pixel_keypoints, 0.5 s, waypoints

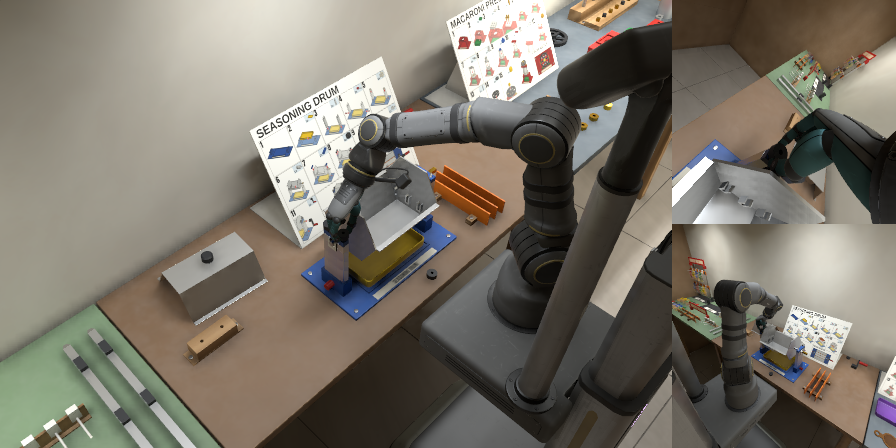R 15 20 1267, 2 68 73, -74 50 -45, 9, tips 11 24 104, 13 54 105, 6 37 53. Base. Camera 1116, -1 -69 -72

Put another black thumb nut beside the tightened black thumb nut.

R507449501512515494502512507t503513497i502488496m500500500 B500500500
